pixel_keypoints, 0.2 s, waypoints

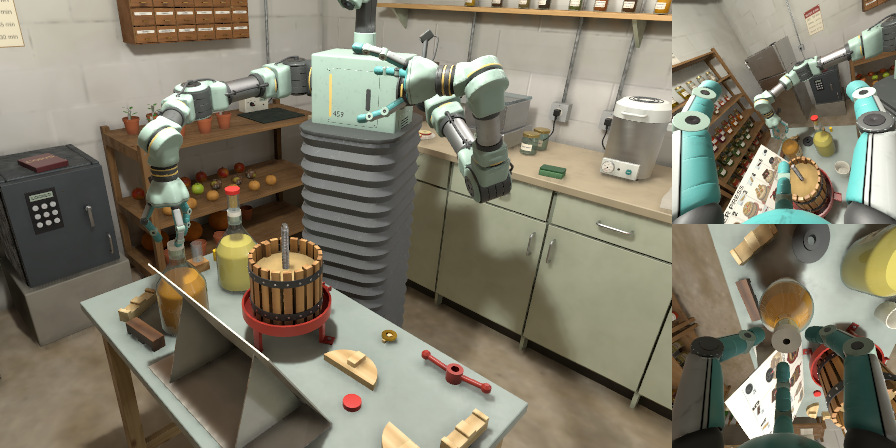R -395 30 1177, -2 91 42, 99 -4 14, 51, tips 0 -33 146, 30 18 146, -29 15 146. L 66 -304 1023, -92 -12 37, 38 -48 79, 142, tips 0 82 147, 71 -41 147, -71 -41 147. Base. Camera 806, 2 -90 -43

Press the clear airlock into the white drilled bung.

R335415508320486498353487501t500499500i499500500m499502500 L586285500542270500517299500 B500500500
